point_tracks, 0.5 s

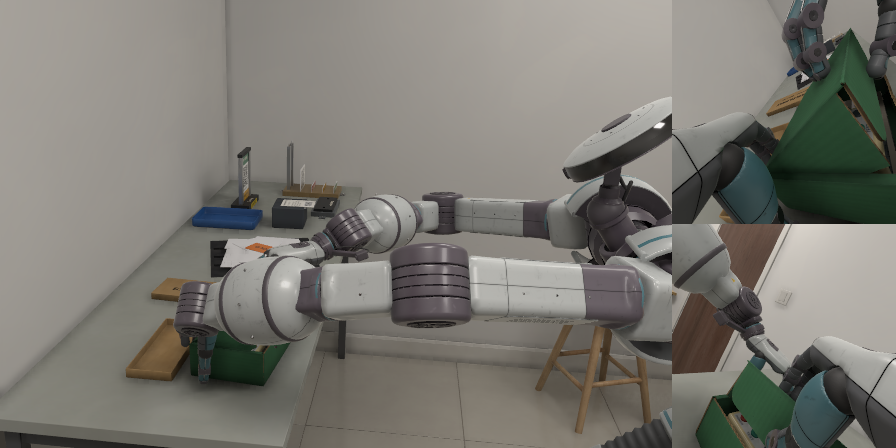R -150 170 1471, -45 89 -6, -77 -42 -48, 52, tips 22 22 153, 30 94 154, 6 94 154. L -288 275 1429, -11 84 53, 36 53 -77, 92, tips 21 -2 153, 30 -114 155, 6 -114 154. Base. Camera 764, 3 -95 -32
0: (290.6, 252.4, 1.478)
1: (278.9, 308.1, 1.488)
2: (251.6, 296.1, 1.454)
3: (0.022, 0.022, 0.153)
4: (0.030, 0.094, 0.154)
5: (0.006, 0.094, 0.154)
10: (197.2, 310.2, 1.365)
11: (202.7, 373.5, 1.385)
12: (191.7, 337.2, 1.472)
13: (0.021, -0.002, 0.153)
14: (0.030, -0.114, 0.155)
15: (0.006, -0.114, 0.154)
base: (0.000, 0.000, 0.000)

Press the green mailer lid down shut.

0: (289.3, 260.1, 1.474)
1: (280.0, 315.2, 1.486)
2: (258.7, 309.0, 1.461)
3: (0.022, 0.028, 0.153)
4: (0.030, 0.090, 0.154)
5: (0.006, 0.092, 0.154)
10: (197.0, 310.4, 1.366)
11: (202.5, 373.7, 1.385)
12: (191.5, 337.4, 1.472)
15: (0.006, -0.115, 0.154)
